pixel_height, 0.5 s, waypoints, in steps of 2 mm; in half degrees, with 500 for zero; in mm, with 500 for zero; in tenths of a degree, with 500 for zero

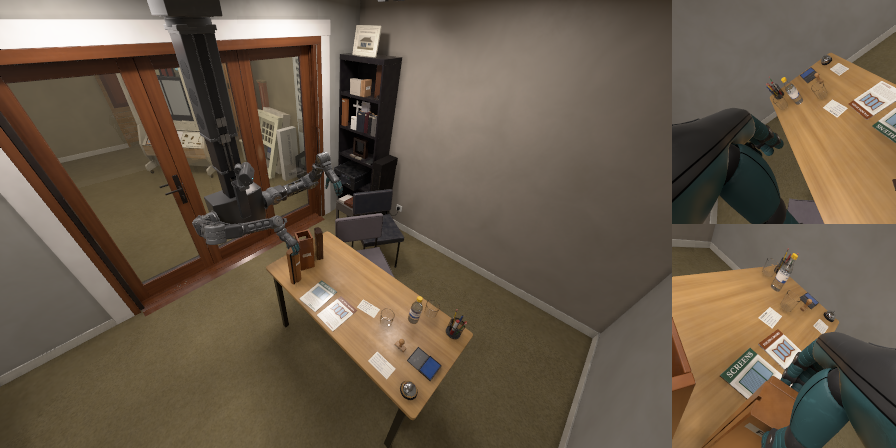R -266 1182 1229, 0 100 1, 83 1 -55, 43, tips 15 16 124, 21 75 125, 4 75 125, -12 67 122. L -18 929 1550, 0 100 0, -68 0 73, 96, tips 15 12 123, 21 -106 124, 4 -106 125, -13 -107 122. Base. Camera 1465, 0 62 79, 100 -1 0

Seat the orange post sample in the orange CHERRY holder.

R291242174500500500485t504545483i499470490m500483495r500500500 L331190268
